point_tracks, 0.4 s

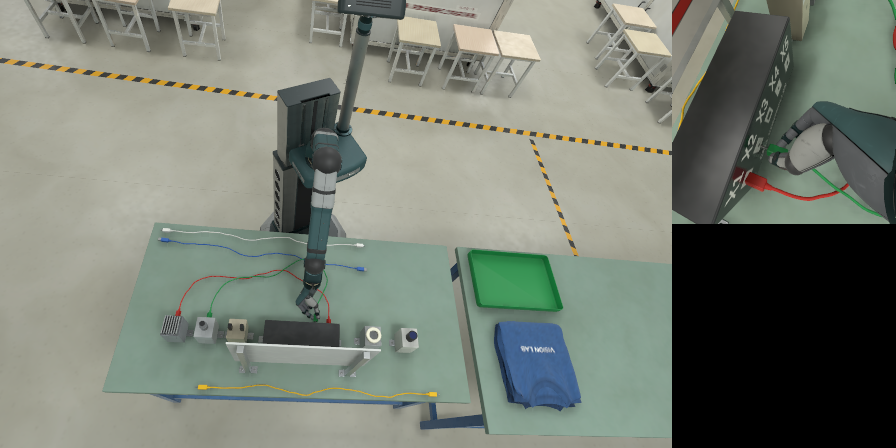R -81 350 1383, 45 84 30, -83 27 49, 3, tips 16 34 124, 16 59 125, 7 46 62. Base. Camera 2248, 14 -50 -85
0: (298.5, 290.4, 1.346)
1: (316.1, 314.8, 1.377)
2: (311.3, 315.6, 1.388)
3: (0.016, 0.034, 0.124)
4: (0.016, 0.059, 0.125)
5: (0.007, 0.046, 0.062)
base: (0.000, 0.000, 0.000)

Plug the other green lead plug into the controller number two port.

0: (298.3, 292.4, 1.342)
1: (315.6, 316.9, 1.374)
2: (311.3, 317.6, 1.384)
3: (0.016, 0.051, 0.118)
4: (0.019, 0.042, 0.118)
5: (0.006, 0.046, 0.062)
